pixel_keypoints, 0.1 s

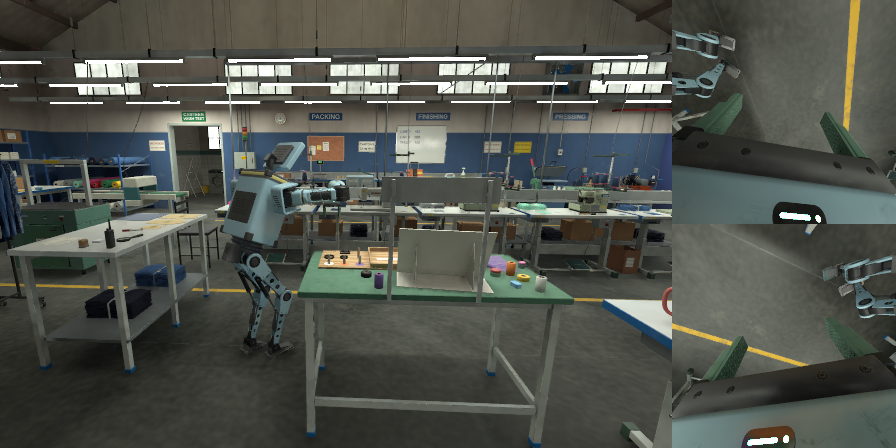R -29 -63 2440, -1 98 22, -85 11 -52, 110. L -376 -129 2754, 0 98 21, 48 -18 86, 110. Base. Camera 627, 1 -98 -21

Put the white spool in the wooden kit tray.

R495461500 L453454500458474500449477500 B555515442
